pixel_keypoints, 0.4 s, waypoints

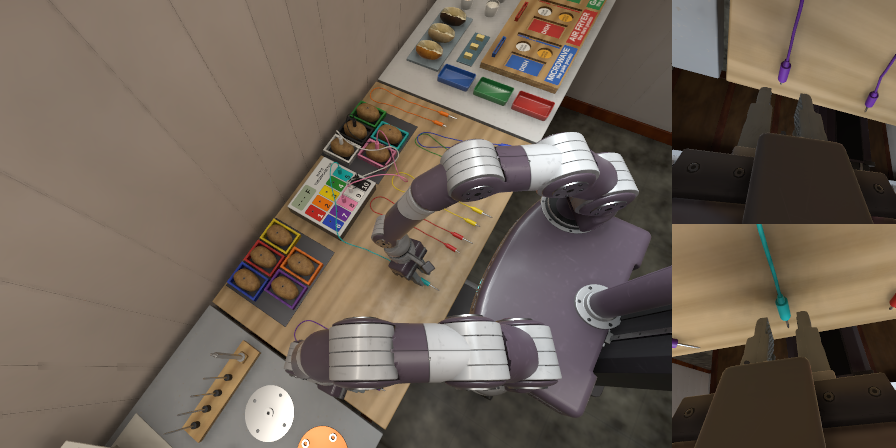R 235 144 972, 52 57 64, 56 -79 25, 26. L 61 383 861, 58 49 66, 38 -87 31, 26. Base. Camera 1017, -12 -38 -92

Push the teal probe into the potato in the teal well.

R568548530581591522590571522 L495716500 B500500500
